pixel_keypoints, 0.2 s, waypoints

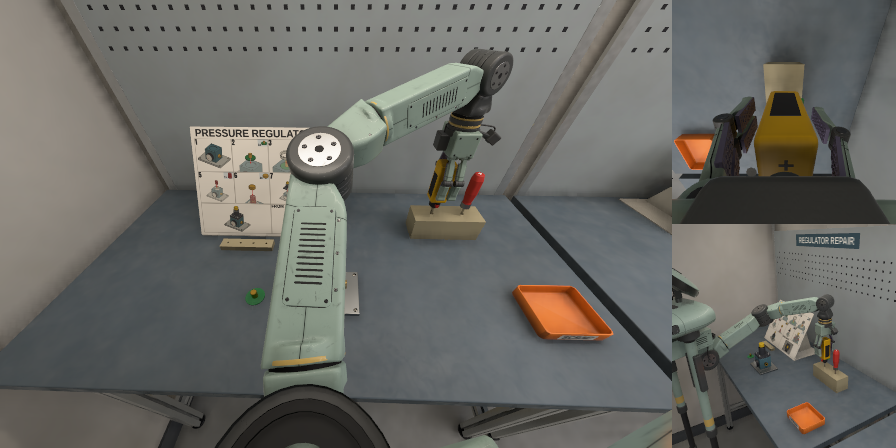R 272 -99 590, 0 74 67, 3 -67 74, 72. Base. Camera 484, 0 -74 -67

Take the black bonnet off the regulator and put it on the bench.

R609373501 B500500500
